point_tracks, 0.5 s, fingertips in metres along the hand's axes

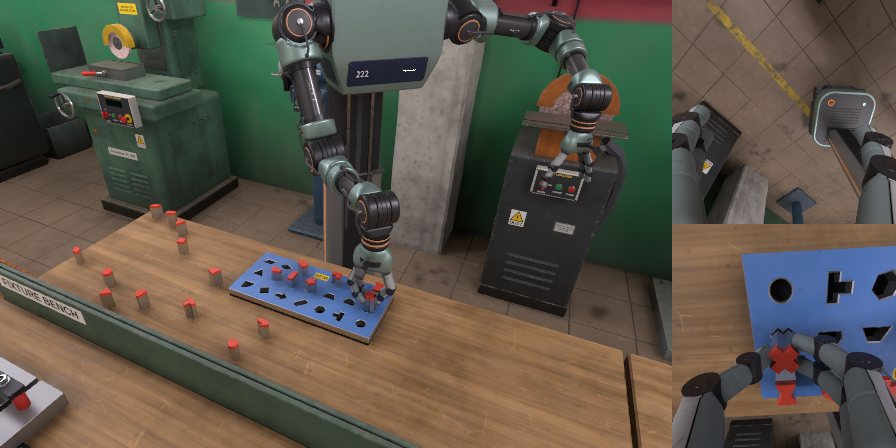R 79 168 990, -2 84 54, -90 -25 36, 15, tips 0 -17 145, 12 15 146, -12 15 146. L 655 -127 1226, -1 85 53, -95 17 -28, 126, tips 0 75 145, 12 -74 147, -12 -74 147. Base. Camera 730, 0 -85 -53
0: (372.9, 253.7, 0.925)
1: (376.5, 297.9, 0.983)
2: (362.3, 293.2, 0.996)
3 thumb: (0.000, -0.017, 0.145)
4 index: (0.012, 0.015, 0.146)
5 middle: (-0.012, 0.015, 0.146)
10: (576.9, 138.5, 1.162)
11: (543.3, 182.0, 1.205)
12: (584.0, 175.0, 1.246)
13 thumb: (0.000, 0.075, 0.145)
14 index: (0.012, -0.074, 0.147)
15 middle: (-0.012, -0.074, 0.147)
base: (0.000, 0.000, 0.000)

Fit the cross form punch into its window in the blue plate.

0: (372.5, 259.0, 0.933)
1: (373.1, 301.6, 0.993)
2: (364.8, 298.9, 1.001)
3 thumb: (0.000, -0.006, 0.141)
4 index: (0.012, 0.007, 0.144)
5 middle: (-0.012, 0.007, 0.143)
10: (576.9, 138.6, 1.162)
11: (543.3, 182.1, 1.206)
12: (584.1, 174.9, 1.246)
